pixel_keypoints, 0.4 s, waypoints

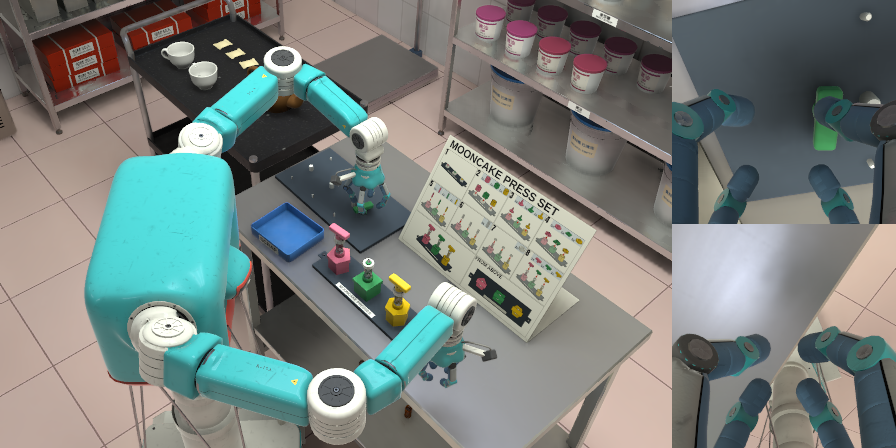R 207 299 1447, -1 71 71, -92 28 -28, 27, tips 0 -20 123, 20 0 123, 0 20 123, -20 0 123. L 78 -57 1832, 0 71 71, -95 -22 23, 50, tips 0 32 123, 31 0 123, 0 -32 123, -31 0 123. Base. Camera 1339, -1 -71 -71

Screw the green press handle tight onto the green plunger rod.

R608667500612713500590726499t500500500i500500500m500500500r500500500 L528403518515451517537460518t500501500i499500500m500499500r501500499 B499500501
